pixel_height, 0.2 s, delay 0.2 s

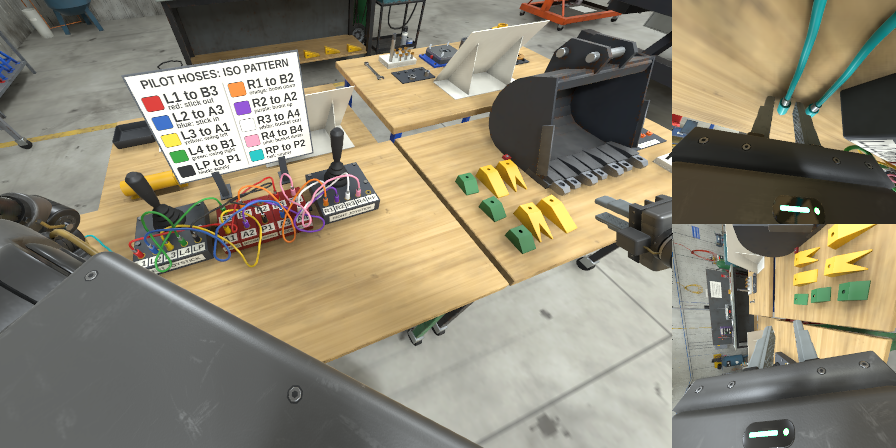R 521 389 327, 4 44 90, 42 81 -41, 27. L -549 679 258, 46 82 -35, 60 0 80, 27. Base. Head 25 53. Camera 695, 0 80 60, 100 0 0

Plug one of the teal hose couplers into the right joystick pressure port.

R604209306 L129299015500500500473 E500500
